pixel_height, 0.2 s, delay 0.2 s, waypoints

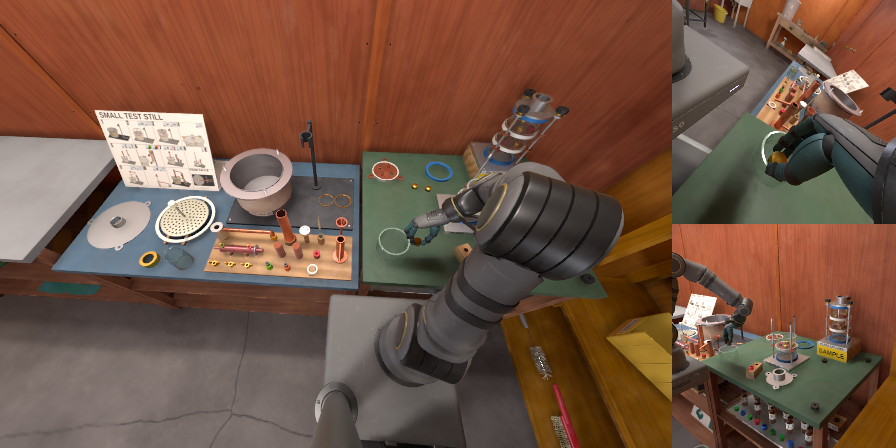R 230 556 301, -4 98 -20, -98 0 21, 15, tips 13 24 105, 18 50 105, 3 53 105. Base. Camera 666, 0 84 54, 100 0 0

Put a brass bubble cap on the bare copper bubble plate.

R409211100500555500486t501510498i499494498m500496498 B500501500
